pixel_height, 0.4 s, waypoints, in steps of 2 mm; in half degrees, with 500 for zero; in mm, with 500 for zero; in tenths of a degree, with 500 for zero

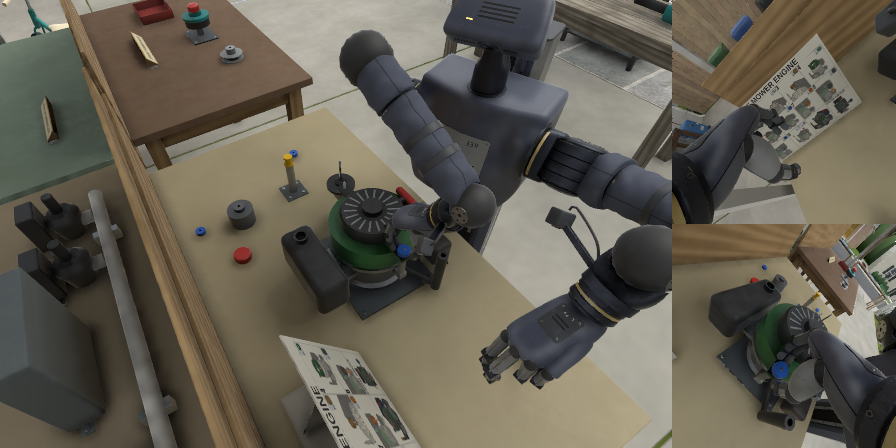R 114 683 504, 0 100 0, -73 0 68, 33, tips 14 23 124, 24 71 125, 6 71 125, -10 40 62, -22 40 56. L 226 567 223, 0 100 0, 91 0 42, 58, tips 15 -10 125, 24 -83 126, 6 -83 125, -10 -40 66, -22 -39 60. Base. Camera 1639, -3 76 65, 100 4 0

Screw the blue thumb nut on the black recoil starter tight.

R403247479500441500500t500500500i500500500m500500500r500500503l501500502 L512356536500498500500t500500500i500500500m500499500r500500500l500500500 B500500501
